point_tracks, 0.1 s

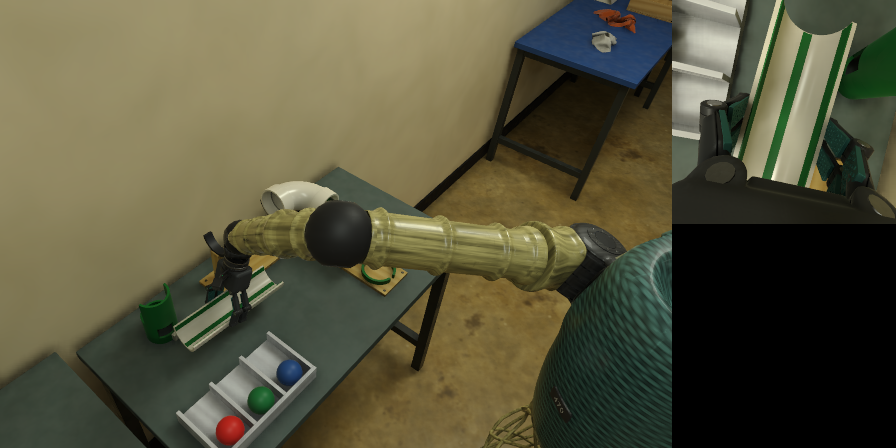R -292 226 1425, -26 84 48, -73 -50 47, 88. Base. Camera 1262, 5 -72 -69
0: (232.7, 272.2, 1.368)
1: (237.9, 320.1, 1.400)
2: (212.3, 296.8, 1.451)
base: (0.000, 0.000, 0.000)

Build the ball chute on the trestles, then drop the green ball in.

0: (232.6, 271.3, 1.365)
1: (236.7, 318.2, 1.399)
2: (213.2, 296.9, 1.445)
